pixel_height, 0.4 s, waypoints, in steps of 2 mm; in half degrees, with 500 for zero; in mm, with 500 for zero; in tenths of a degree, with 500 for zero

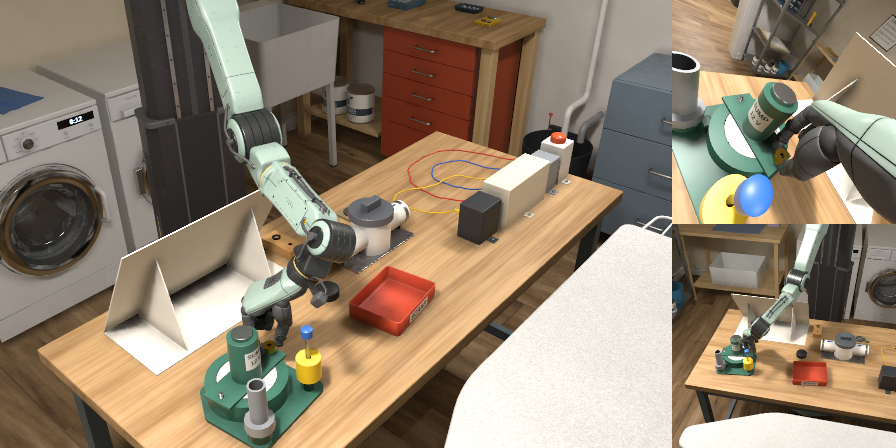R -140 895 1004, 0 100 -1, -99 1 10, 1, tips 6 42 149, 34 71 151, 8 54 84, -14 50 74. Base. Camera 1819, -1 53 85, 100 1 0

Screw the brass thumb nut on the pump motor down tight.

R268342462501500501499t514503498i489496498m500500499r500500500 B499500500
